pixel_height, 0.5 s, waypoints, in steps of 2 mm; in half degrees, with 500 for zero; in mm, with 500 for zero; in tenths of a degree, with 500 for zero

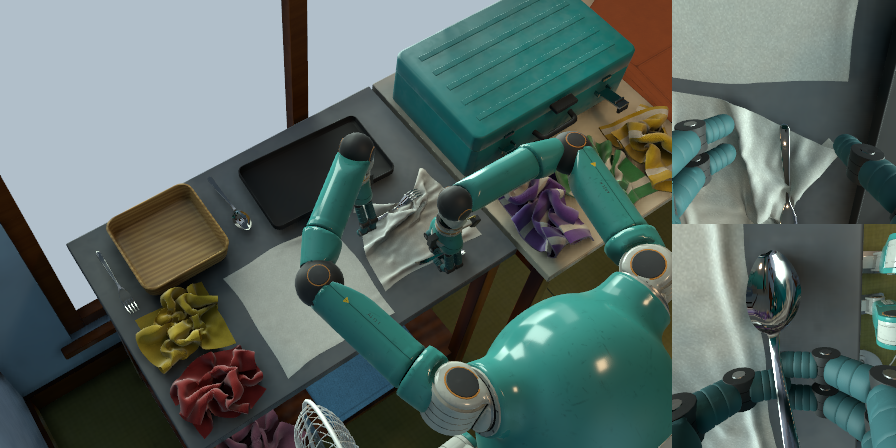R 271 1650 922, 0 100 0, 51 0 -86, 0, tips 0 -5 127, 12 3 129, -12 3 129. L 77 1598 1007, 2 100 -4, -52 4 85, 70, tips 0 44 146, 12 -43 147, -12 -43 147. Base. Camera 2466, 2 85 52, 100 -2 0

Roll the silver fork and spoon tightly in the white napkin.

R416230403500500500500t500500501i500499500m500498500 L353214434500500500501t500500500i500500500m500500500 B500500500
